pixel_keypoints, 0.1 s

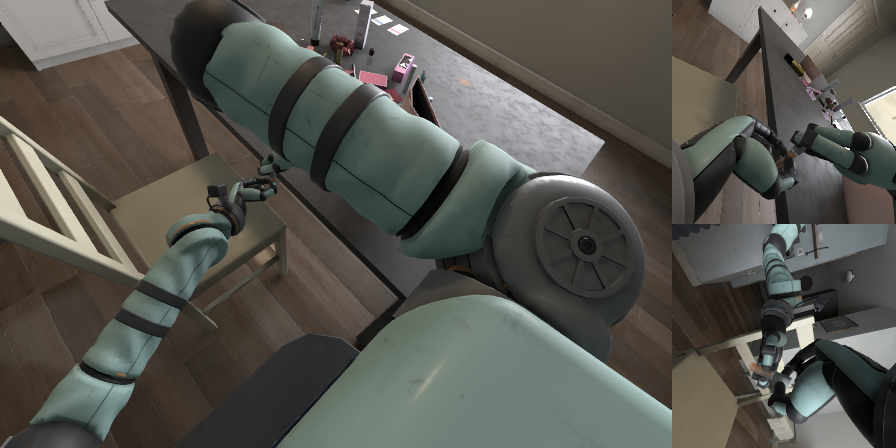R -137 -106 572, -66 20 73, -67 28 -69, 1, tips 15 29 90, 16 47 91, 6 38 53. L -126 -85 582, 83 -35 43, 55 44 -71, 0, tips 16 -29 91, 16 -46 92, 5 -38 53. Camera 540, 13 -51 -85

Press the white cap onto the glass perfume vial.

R466386499435419495430420503t503520488i504481486m500500501 L380464500439439504438435496t505480487i505518486m500500500
